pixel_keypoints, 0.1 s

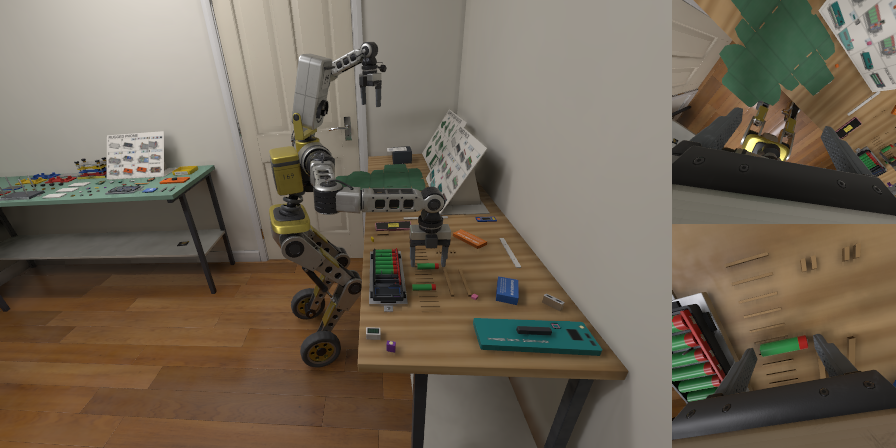R 283 117 995, 8 88 46, 99 -2 -13, 80. L 156 -540 1446, 9 88 46, 45 38 -81, 110. Base. Camera 612, -9 -88 -46

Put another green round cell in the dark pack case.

R592504500581555497600555503 L533275500 B500500500
